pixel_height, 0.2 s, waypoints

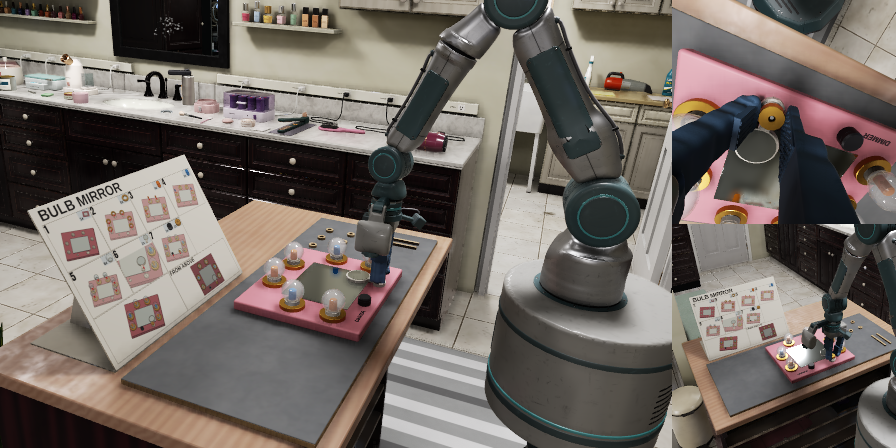R 124 549 1101, -2 100 -7, -27 -8 -96, 25. Base. Camera 609, 2 37 93, 100 -6 0

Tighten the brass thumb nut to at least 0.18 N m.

R377275060500529500490 B500500500
